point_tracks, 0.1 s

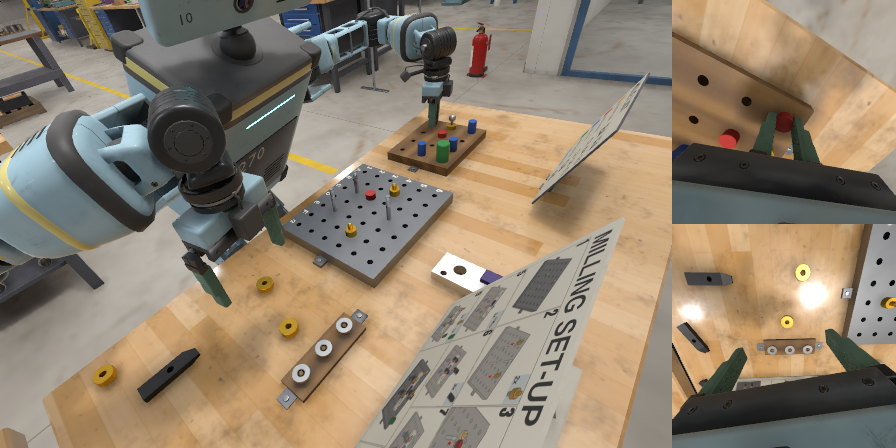R -120 58 476, 15 74 65, 50 -63 60, 110. L 292 -312 1007, 14 74 66, 44 -64 63, 23. Base. Camera 508, -15 -74 -65
0: (218.3, 197.3, 0.397)
1: (217.9, 299.4, 0.437)
2: (277.7, 234.5, 0.515)
10: (434.9, 77.8, 0.928)
11: (434.3, 115.8, 1.020)
12: (430.6, 122.1, 0.993)
base: (0.000, 0.000, 0.000)

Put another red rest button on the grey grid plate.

10: (435.2, 72.3, 0.918)
11: (434.1, 112.0, 1.006)
12: (431.4, 116.6, 0.986)
